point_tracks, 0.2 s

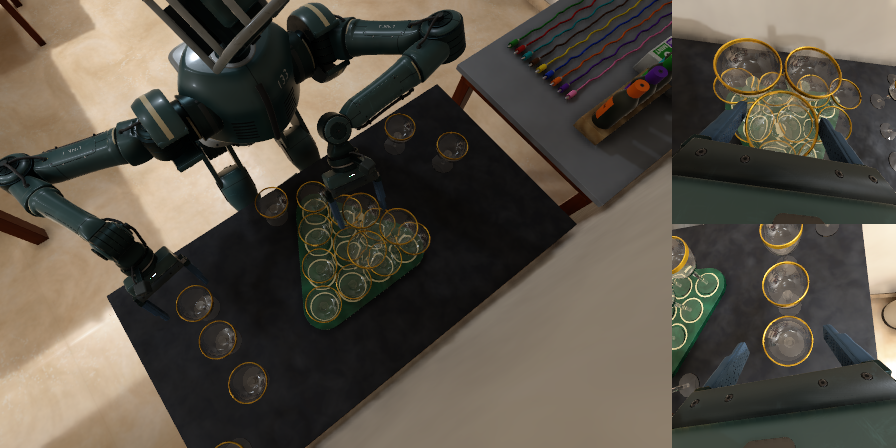R -351 168 875, 41 64 64, -69 68 -24, 104. L 60 -24 881, 31 84 45, -90 42 -16, 99. Base. Camera 1044, 1 -33 -94
0: (144.7, 266.2, 0.798)
1: (203.6, 276.5, 0.890)
2: (161.4, 315.8, 0.860)
10: (345.6, 165.8, 0.827)
11: (338.1, 223.2, 0.872)
12: (383.3, 202.1, 0.890)
base: (0.000, 0.000, 0.000)

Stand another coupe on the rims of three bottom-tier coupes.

0: (144.7, 266.3, 0.798)
1: (203.6, 276.6, 0.890)
2: (161.4, 315.8, 0.860)
10: (345.6, 164.4, 0.822)
11: (338.1, 222.2, 0.867)
12: (383.5, 201.1, 0.885)
